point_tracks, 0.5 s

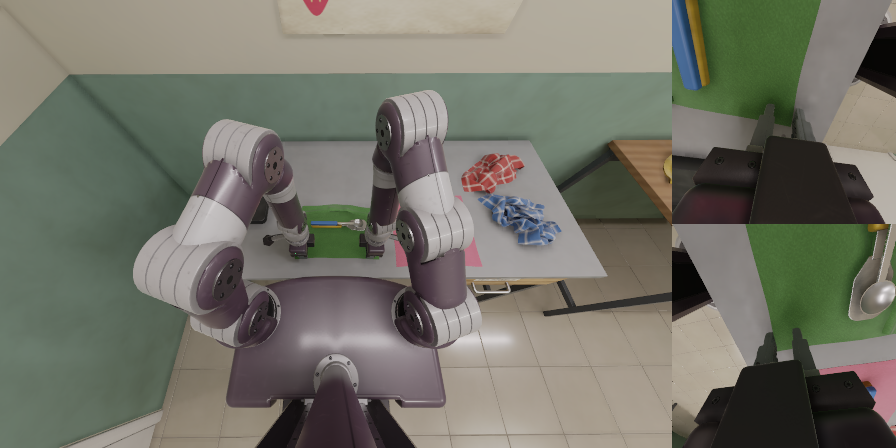R 118 95 778, -1 46 89, 1 -89 46, 25. L -112 95 778, 0 46 89, -1 89 -46, 28. Base. Head 0 62. Camera 1565, 0 -47 -88
0: (374.5, 236.3, 0.671)
1: (369.3, 256.5, 0.768)
2: (368.5, 244.2, 0.788)
10: (297.3, 236.2, 0.672)
11: (302.1, 256.8, 0.767)
12: (303.2, 243.8, 0.789)
base: (0.000, 0.000, 0.000)
head: (0.001, 1.083)

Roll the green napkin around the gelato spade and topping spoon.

0: (373.7, 238.1, 0.685)
1: (368.7, 257.7, 0.781)
2: (367.9, 245.6, 0.802)
10: (298.3, 238.0, 0.685)
11: (302.9, 258.1, 0.781)
12: (303.9, 245.3, 0.803)
